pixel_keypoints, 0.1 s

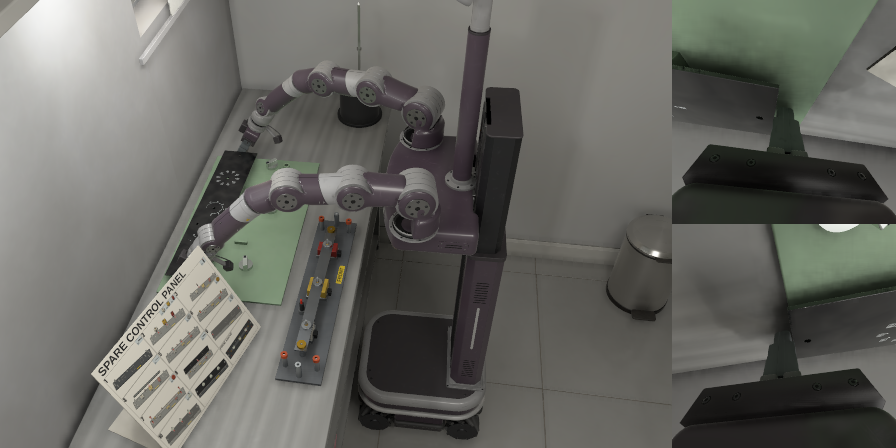R -330 -264 2395, -47 57 68, -18 69 -70, 0. L -441 163 1958, -48 56 67, -18 69 -70, 0. Base. Camera 2309, -3 -72 -69

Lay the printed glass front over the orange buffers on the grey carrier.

R419355499 L362548502 B500500500
